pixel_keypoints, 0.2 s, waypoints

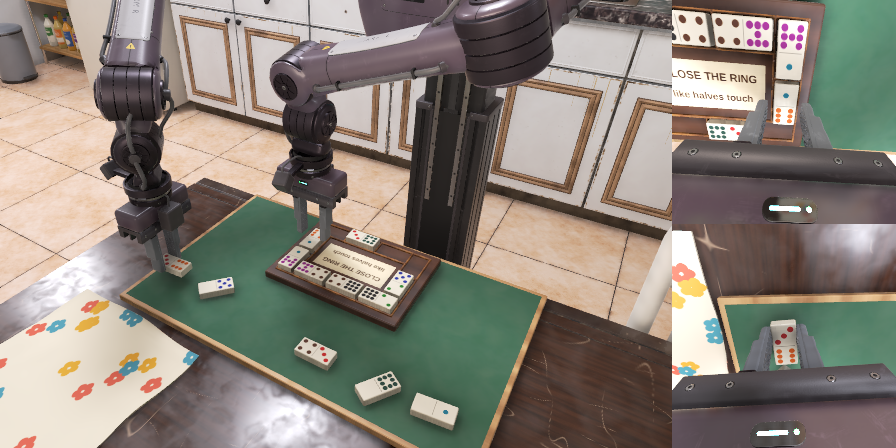R -283 57 856, 0 82 58, 46 -51 72, 27. L -39 8 901, 0 81 59, -85 -31 43, 37. Base. Camera 1354, 0 -81 -58

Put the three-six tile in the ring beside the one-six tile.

R324442491336540504341530482 L478421475467503479493520476 B500500500
